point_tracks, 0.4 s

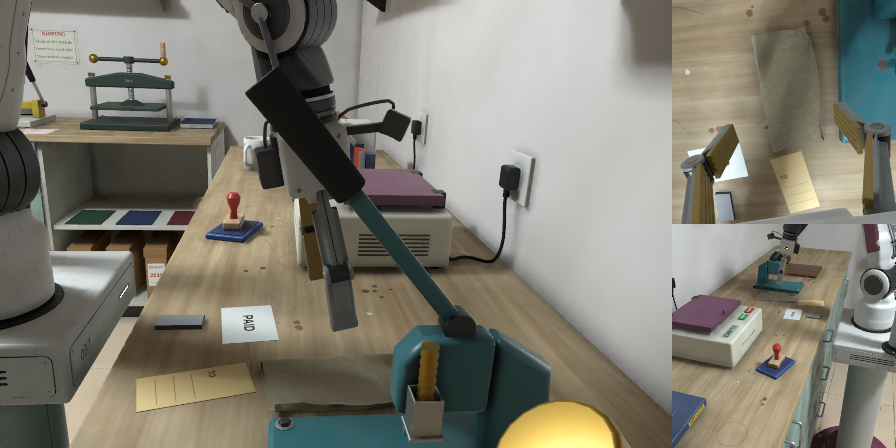R -7 71 567, 13 93 34, 22 30 -93, 110. Camera 345, 4 -95 -30
0: (312.5, 181.2, 0.527)
1: (317.2, 266.8, 0.628)
2: (343.2, 318.9, 0.507)

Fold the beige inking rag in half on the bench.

done
